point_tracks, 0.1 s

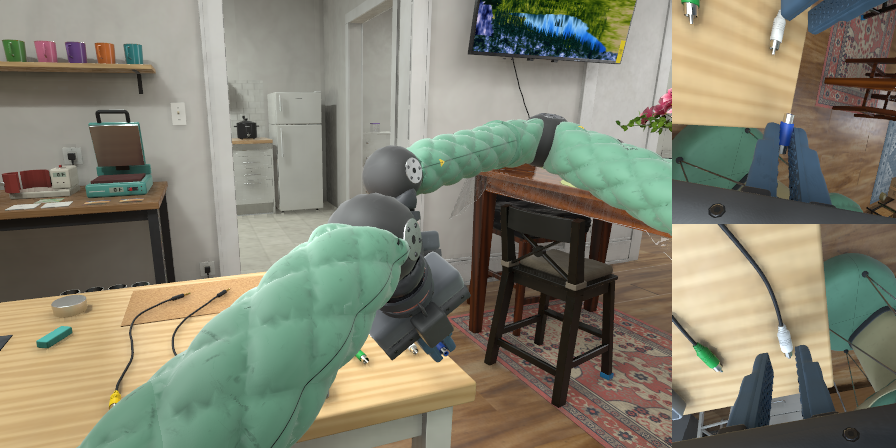R 104 135 633, 10 99 -4, 95 -8 29, 20. L 127 149 528, 45 64 62, 78 -62 7, 10. Camera 1186, -1 -97 -25
0: (397.2, 233.6, 0.637)
1: (393.1, 317.0, 0.627)
2: (418.0, 313.0, 0.639)
10: (404.3, 291.5, 0.453)
11: (447.8, 336.9, 0.529)
12: (429.1, 352.4, 0.527)

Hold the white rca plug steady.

0: (398.3, 239.4, 0.640)
1: (393.8, 322.7, 0.628)
2: (419.0, 319.0, 0.639)
10: (404.8, 291.3, 0.453)
11: (445.0, 339.3, 0.528)
12: (432.5, 349.7, 0.527)
